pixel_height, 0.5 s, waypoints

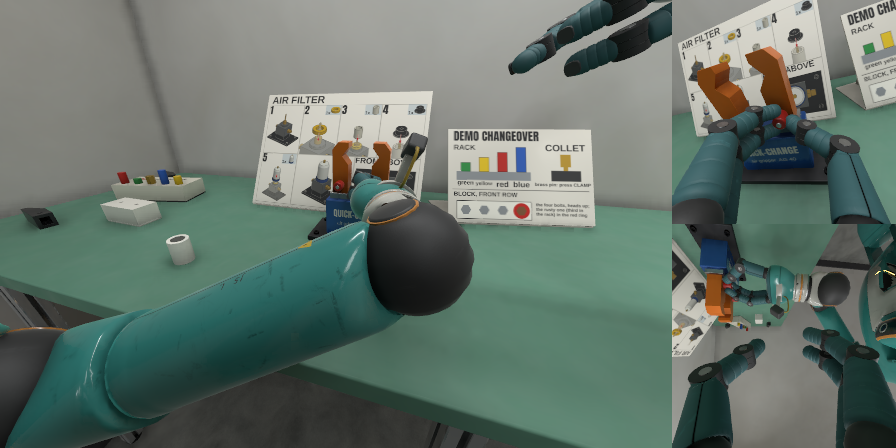R 178 -47 226, -83 55 7, -9 0 -100, 42, tips 0 -30 146, 12 29 147, -12 29 147. L 72 112 356, 10 12 99, 93 33 -14, 3, tips 0 9 143, 12 -11 146, -12 -10 146. Base. Head 30 26. Camera 216, 0 43 90, 100 0 0

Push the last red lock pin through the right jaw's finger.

R555049264500500500501t500500500i500501500m500500500 L376190109500500500515t500511501i500489500m500489500 B500500500
